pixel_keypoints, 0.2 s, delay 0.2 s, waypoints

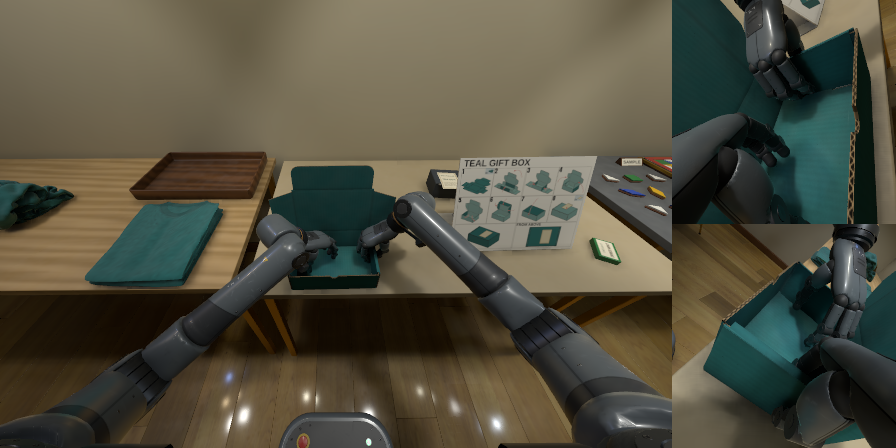R 116 105 704, 5 71 71, -100 3 3, 3, tips 16 40 121, 25 59 124, 6 60 123, -14 61 120. L -47 114 689, -1 69 73, -75 48 -46, 70, tips 17 -3 124, 27 -90 125, 6 -90 125, -16 -90 121. Base. Head 0 45. Camera 1380, 0 -71 -71

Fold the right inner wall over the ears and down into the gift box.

R538510502537549502533548502t507533482i499481492m500489495r500496499 L480514511467564503495543505t500501500i500500500m500500500r500500500 B500500501
